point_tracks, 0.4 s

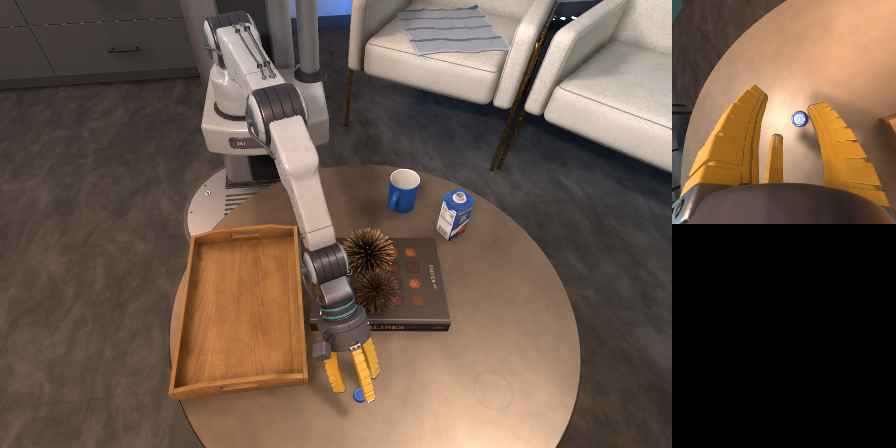R 46 298 757, 26 95 18, -95 21 25, 57. Camera 1258, -1 -66 -75
0: (343.2, 326.5, 0.735)
1: (380.4, 383.1, 0.748)
2: (339.9, 387.8, 0.767)

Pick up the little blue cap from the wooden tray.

0: (343.4, 328.9, 0.738)
1: (378.9, 385.4, 0.751)
2: (341.6, 389.7, 0.769)
